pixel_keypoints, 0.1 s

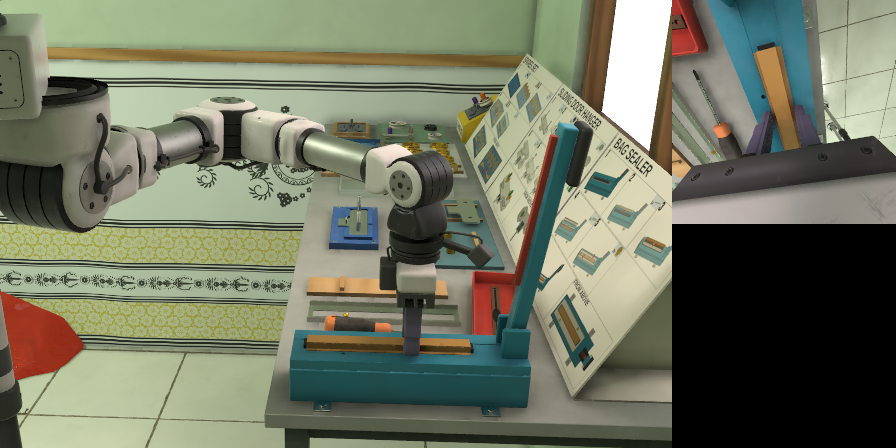R 100 154 1079, -2 94 35, -4 35 -94, 31. Base. Camera 1423, 1 -93 -36

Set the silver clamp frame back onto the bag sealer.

R578545499 B500500500
